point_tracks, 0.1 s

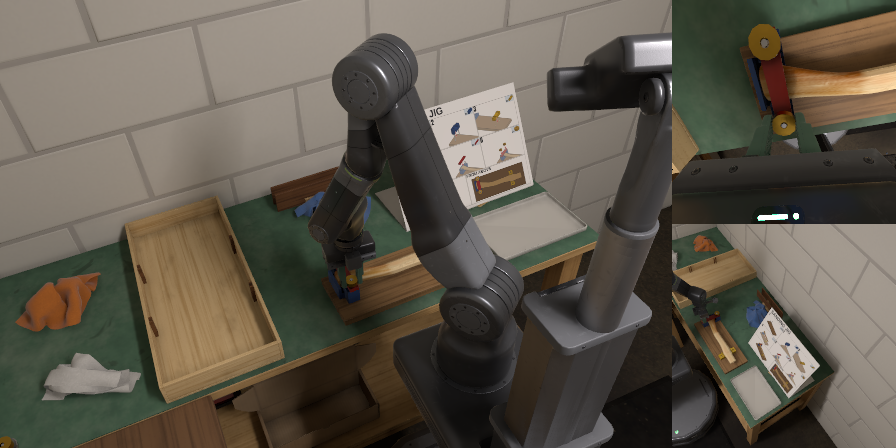R 35 129 1307, 8 75 66, 96 -25 16, 27. Base. Camera 1050, -7 -75 -66
0: (347.0, 241.1, 1.228)
1: (340.6, 281.4, 1.303)
2: (359.9, 276.0, 1.311)
base: (0.000, 0.000, 0.000)

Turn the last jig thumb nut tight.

0: (347.2, 241.3, 1.227)
1: (346.0, 278.3, 1.309)
2: (354.5, 279.3, 1.305)
